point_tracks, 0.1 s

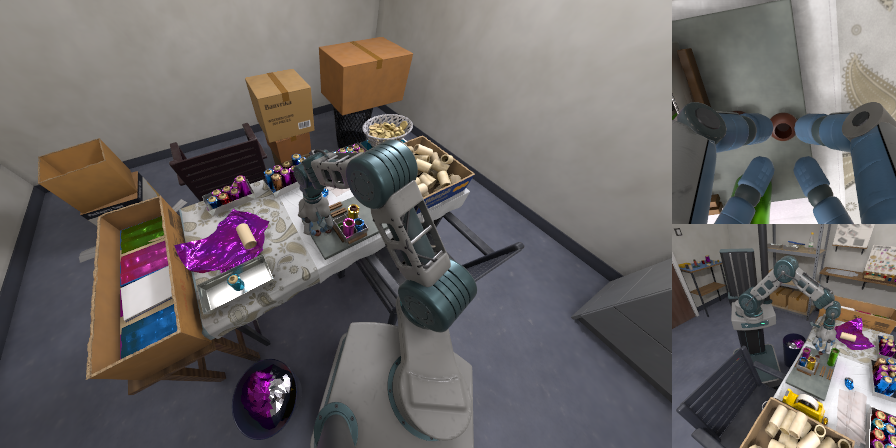R -74 9 846, 0 59 81, -90 -34 25, 31, tips 0 -25 158, 25 0 157, 0 25 157, -25 0 157. Base. Head 19 54. Camera 765, 0 -59 -81
0: (312.8, 204.5, 0.749)
1: (321.5, 227.7, 0.840)
2: (309.5, 223.0, 0.853)
3: (0.000, -0.025, 0.158)
4: (0.025, 0.000, 0.157)
5: (0.000, 0.025, 0.157)
6: (-0.025, 0.000, 0.157)
base: (0.000, 0.000, 0.000)
head: (0.323, 0.945)

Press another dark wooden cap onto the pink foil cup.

0: (313.5, 208.7, 0.767)
1: (321.9, 231.0, 0.858)
2: (310.0, 226.3, 0.871)
4: (0.026, 0.000, 0.158)
5: (0.000, 0.026, 0.158)
6: (-0.026, 0.000, 0.158)
